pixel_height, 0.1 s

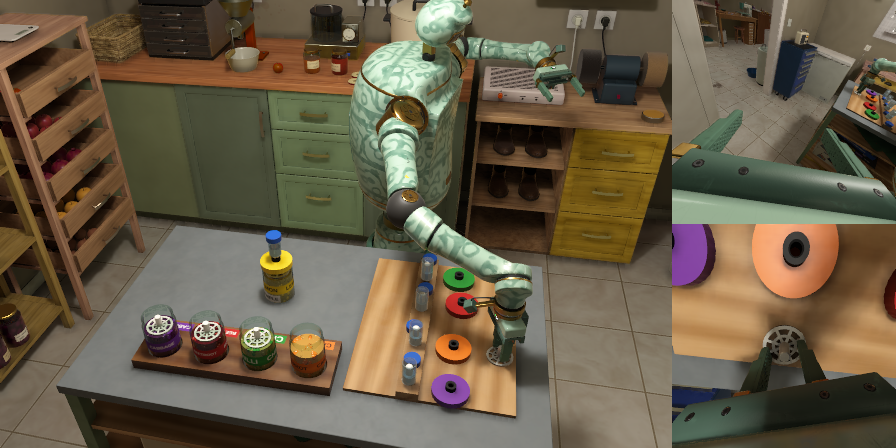R 350 1089 1012, -1 100 0, -13 0 99, 36. L 731 859 1916, 27 34 -90, -96 -1 -29, 110. Base. Camera 1125, -2 58 82, 100 3 0

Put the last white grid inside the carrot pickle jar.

R500348036500500500464 L565094266 B500500500
